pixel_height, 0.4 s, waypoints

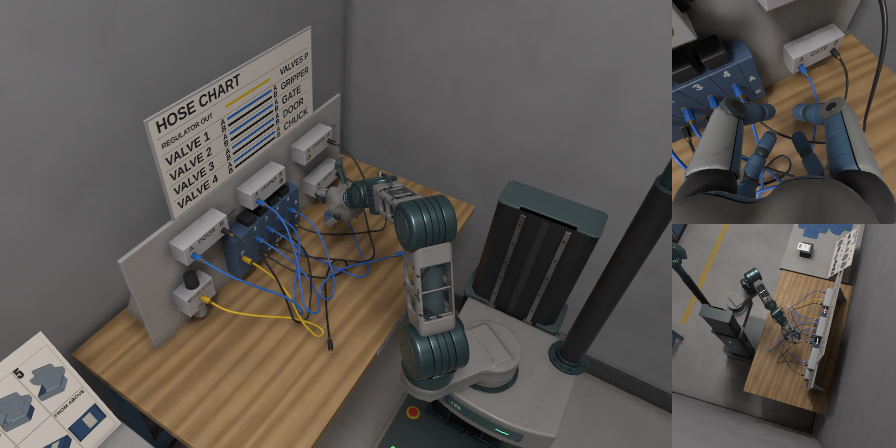R 1 953 1088, -33 70 63, 85 51 -13, 39, tips 0 -29 158, 29 0 158, 0 29 158, -29 0 158. Base. Camera 1146, 1 69 73, 100 -1 0

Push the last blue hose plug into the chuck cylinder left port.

R353206191499551498500t500500500i500500500m500500500r500500500 B500500500
